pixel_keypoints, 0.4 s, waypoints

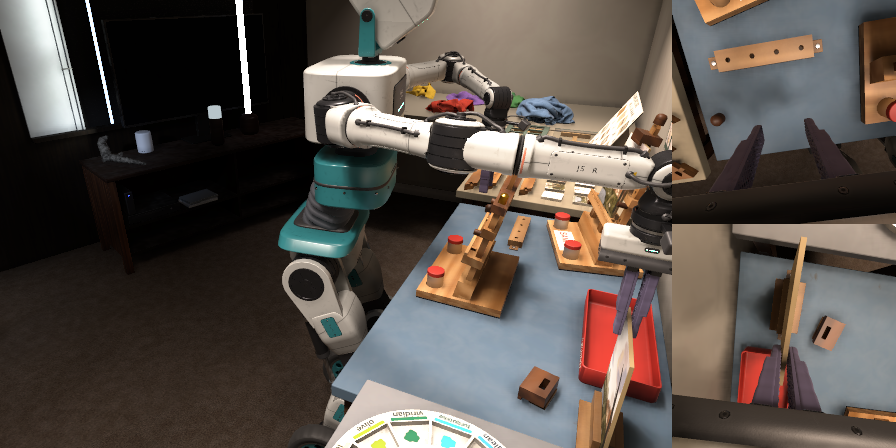R 470 166 792, 1 90 43, -89 -19 41, 9. L 452 -118 1471, 1 90 43, -46 38 -80, 56. Base. Camera 669, -1 -90 -43

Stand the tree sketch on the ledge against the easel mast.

R806555500795654501778647499 L653383500645447500651434500
